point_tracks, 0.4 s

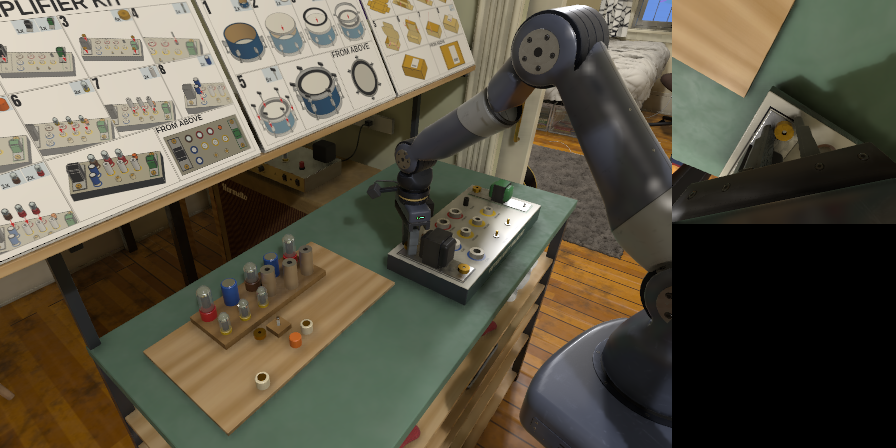R 169 47 996, 3 84 53, -16 -52 84, 31. Base. Camera 647, -2 -84 -54
0: (411.7, 198.1, 0.932)
1: (411.5, 249.8, 0.975)
2: (405.0, 237.5, 1.017)
base: (0.000, 0.000, 0.000)

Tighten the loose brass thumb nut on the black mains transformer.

0: (411.7, 197.9, 0.932)
1: (418.9, 246.0, 0.986)
2: (397.9, 240.8, 1.006)
